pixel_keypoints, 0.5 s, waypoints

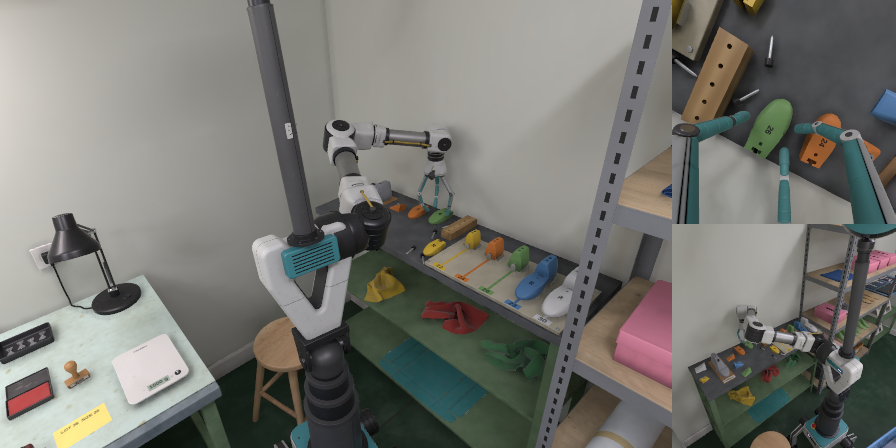R 382 -62 1630, 9 87 49, -62 -33 71, 63, tips 0 -64 199, 21 12 199, -21 13 200. Base. Camera 813, -9 -87 -49

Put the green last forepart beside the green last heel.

R597443508604488511589480506t500501500i500500500m500500500 B500500500
